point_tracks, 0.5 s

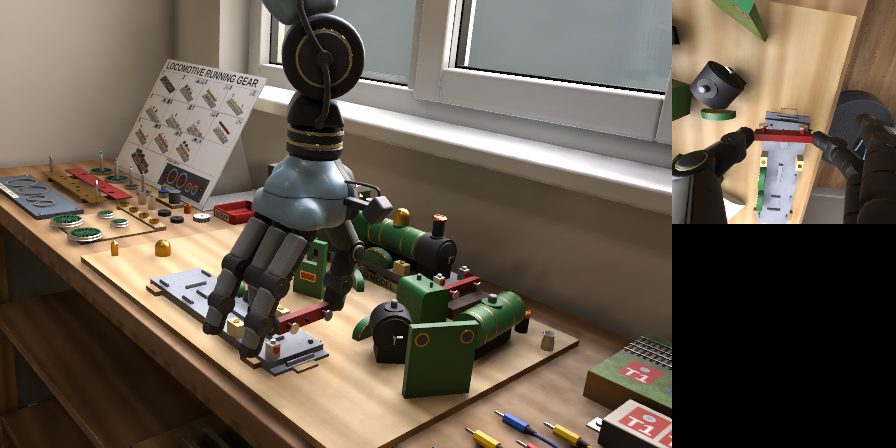R -38 92 744, -8 95 31, -69 17 -71, 76, tips 0 -52 176, 30 100 174, 0 47 178, -30 100 174. Camera 397, 7 -95 -30
0: (309.3, 203.4, 0.707)
1: (330.8, 293.9, 0.778)
2: (269.9, 315.5, 0.710)
3: (0.000, -0.052, 0.176)
4: (0.030, 0.100, 0.174)
5: (0.000, 0.047, 0.178)
6: (-0.030, 0.100, 0.174)

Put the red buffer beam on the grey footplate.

0: (309.1, 226.7, 0.707)
1: (328.3, 318.0, 0.770)
2: (272.9, 335.4, 0.718)
3: (0.000, -0.046, 0.175)
5: (0.000, 0.038, 0.177)
